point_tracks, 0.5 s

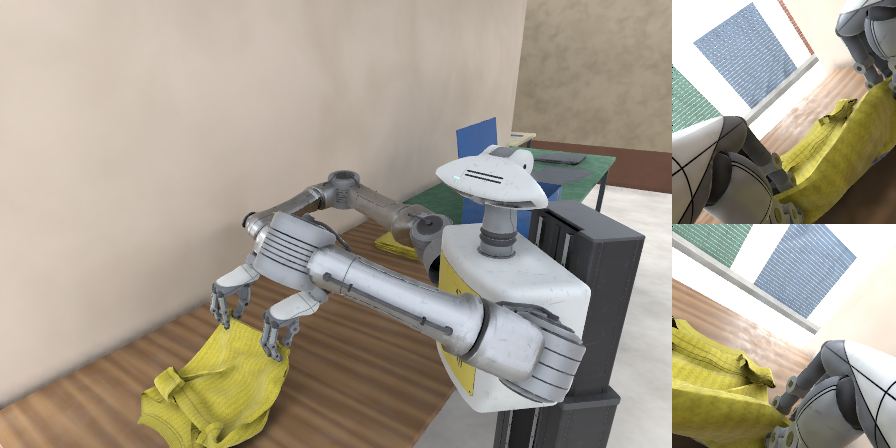R -272 245 1094, -18 95 24, -83 -2 -55, 3, tips 16 34 135, 26 54 136, 2 53 136, -11 50 131. L -136 284 985, -18 95 23, 83 2 55, 5, tips 16 -34 135, 26 -54 136, 6 -56 136, -11 -53 132. Base. Camera 741, -2 -93 -36
0: (232.5, 276.4, 1.065)
1: (231.2, 320.1, 1.100)
2: (222.1, 321.1, 1.088)
3: (0.016, 0.034, 0.135)
4: (0.026, 0.054, 0.136)
5: (0.002, 0.053, 0.136)
6: (-0.011, 0.050, 0.131)
10: (283.2, 300.4, 0.957)
11: (279.9, 348.2, 0.992)
12: (269.9, 349.7, 0.978)
13: (0.016, -0.034, 0.135)
14: (0.026, -0.054, 0.136)
15: (0.006, -0.056, 0.136)
16: (-0.011, -0.053, 0.132)
base: (0.000, 0.000, 0.000)

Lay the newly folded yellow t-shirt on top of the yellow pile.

0: (228.9, 272.8, 1.052)
1: (227.3, 317.2, 1.087)
2: (219.4, 318.1, 1.076)
3: (0.021, 0.074, 0.117)
4: (0.019, 0.032, 0.125)
5: (0.005, 0.042, 0.130)
6: (-0.011, 0.047, 0.129)
10: (279.7, 296.9, 0.943)
11: (276.2, 345.4, 0.978)
12: (268.0, 346.7, 0.967)
13: (0.021, -0.074, 0.117)
14: (0.019, -0.032, 0.125)
15: (0.006, -0.045, 0.130)
16: (-0.011, -0.048, 0.129)
